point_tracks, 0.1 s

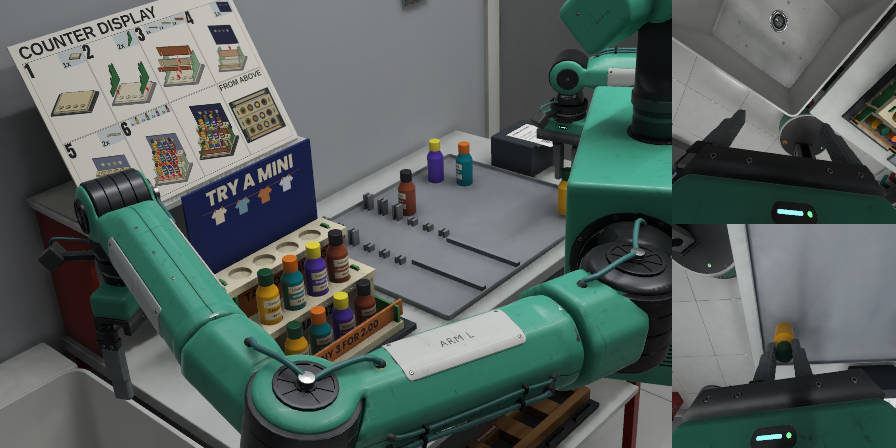R 452 -98 1926, 9 88 46, -80 -22 56, 22. L -228 163 1193, 8 88 46, 32 -46 83, 110. Base. Camera 939, -8 -88 -46
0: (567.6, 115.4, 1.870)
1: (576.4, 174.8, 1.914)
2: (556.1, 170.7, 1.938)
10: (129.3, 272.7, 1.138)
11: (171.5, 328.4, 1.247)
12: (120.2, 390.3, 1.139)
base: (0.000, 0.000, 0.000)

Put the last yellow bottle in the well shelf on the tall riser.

0: (567.4, 105.0, 1.858)
1: (570.7, 164.0, 1.908)
2: (560.5, 161.9, 1.920)
10: (129.2, 272.8, 1.138)
11: (171.4, 328.5, 1.247)
12: (120.1, 390.4, 1.139)
